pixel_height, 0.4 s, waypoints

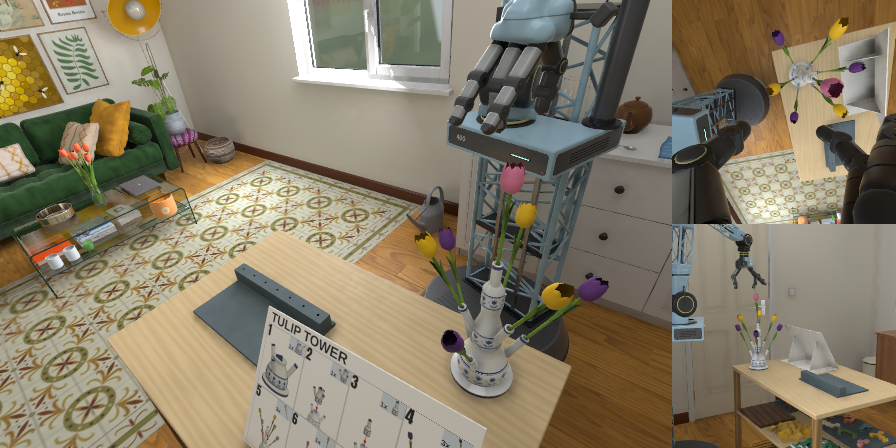R 289 211 621, 0 100 -1, -84 0 -55, 89, tips 0 -57 176, 30 125 157, 0 55 178, -30 124 157. Base. Camera 776, -6 54 84, 99 11 0

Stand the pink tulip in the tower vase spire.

R523103568501500499501t500499500i500500500m500501500r500499501 B500500500
